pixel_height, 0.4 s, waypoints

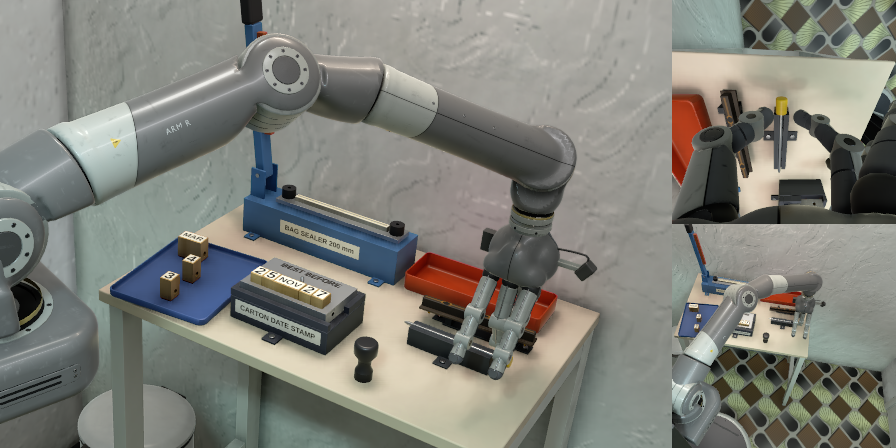R 319 824 1261, -2 100 -3, -52 -4 -85, 25, tips 0 -25 176, 30 124 157, 0 23 178, -30 123 159. Base. Camera 903, 3 46 89, 100 -7 0

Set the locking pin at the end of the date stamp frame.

R505351045500499500499t500500500i500500500r500502498 B500500500
